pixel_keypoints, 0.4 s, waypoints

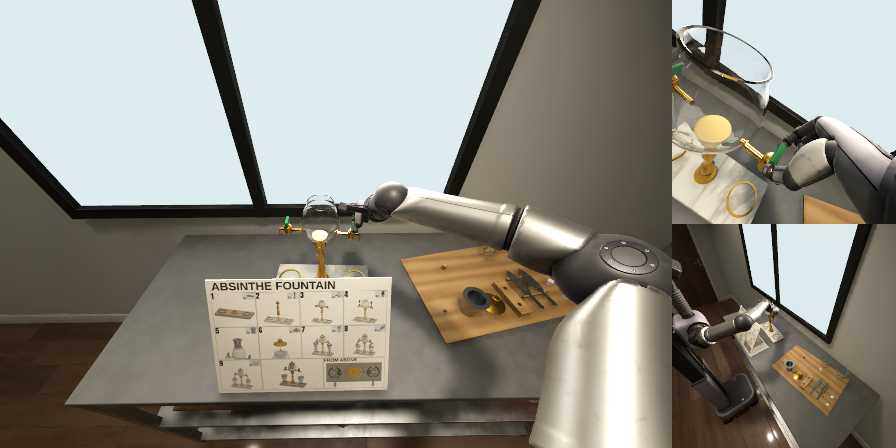R 49 8 628, -31 70 64, 5 -66 75, 15, tips 14 20 104, 12 58 105, 5 38 53, -8 36 47. Base. Head 0 41. Camera 688, 0 -76 -65

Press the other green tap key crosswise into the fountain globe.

R531446492515503502515496485t501525491i504475490m500500500r500499501 B500500500
